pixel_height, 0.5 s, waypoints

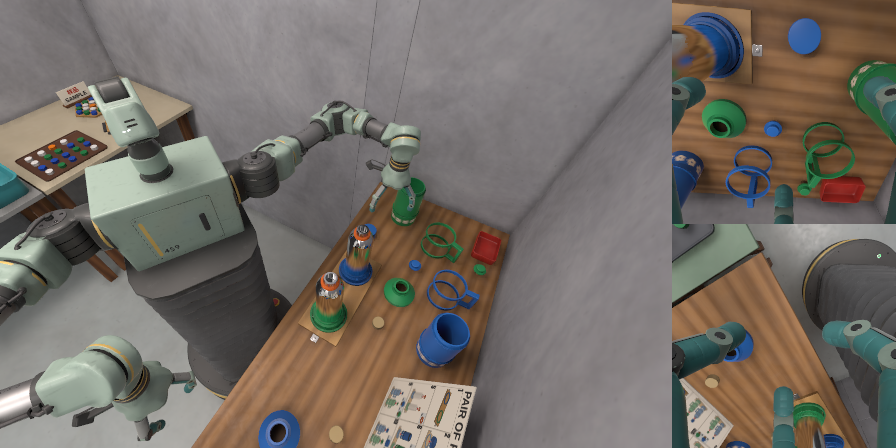R -317 729 115, 0 100 0, -3 0 100, 68, tips 0 -42 147, 36 21 147, -36 21 147. L 213 743 713, -1 100 1, -8 -1 100, 130, tips 0 73 147, 63 -36 147, -63 -36 147. Base. Camera 1025, 3 78 63, 100 -4 0

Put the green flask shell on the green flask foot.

R165398296500500500501i500500500m499500500 L405184262501422499501t500499500i500500500m500500500 B500500500
